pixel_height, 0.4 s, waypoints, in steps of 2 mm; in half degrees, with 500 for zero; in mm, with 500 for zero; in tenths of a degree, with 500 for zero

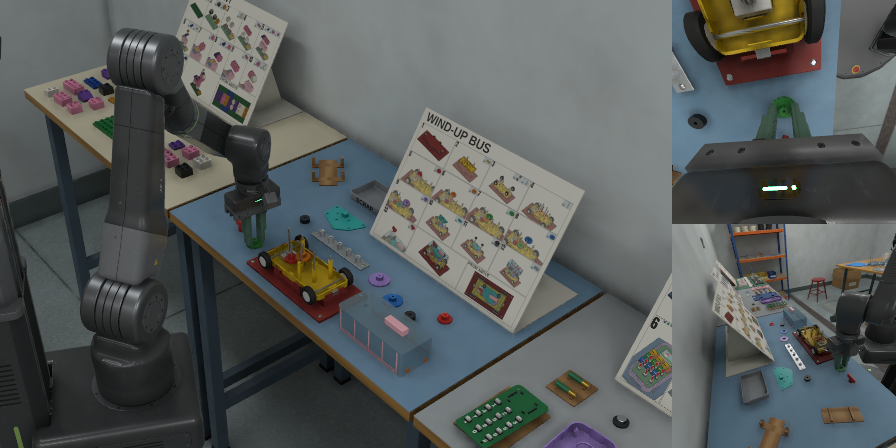R -171 1160 1635, 0 100 0, -82 0 -57, 20. Base. Camera 1980, 0 57 82, 100 0 0

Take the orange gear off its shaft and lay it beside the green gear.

R253232415500500500507 B500500500
